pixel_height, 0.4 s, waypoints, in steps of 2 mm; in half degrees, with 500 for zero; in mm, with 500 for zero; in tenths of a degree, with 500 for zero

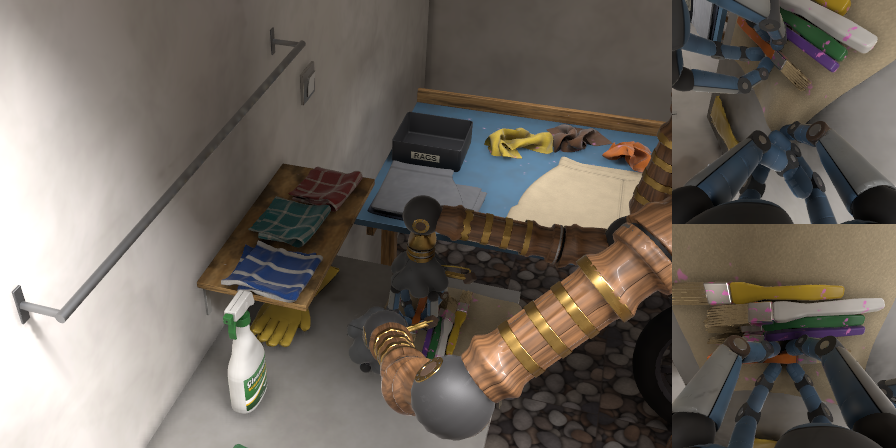R 165 1273 1384, 0 100 0, -90 0 -44, 23, tips 0 -21 178, 20 -3 178, -3 22 177, -22 3 178. L 66 1256 1280, -4 75 66, 89 32 -32, 0, tips 0 5 175, -25 0 113, -1 -12 179, 15 0 152. Base. Camera 2206, -1 59 81, 100 1 0

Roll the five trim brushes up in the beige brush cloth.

R419317466500500500485t500507496i490503495m503489495r511497495 L373344475t500498498i499500500m501508495r503500498 B500500500
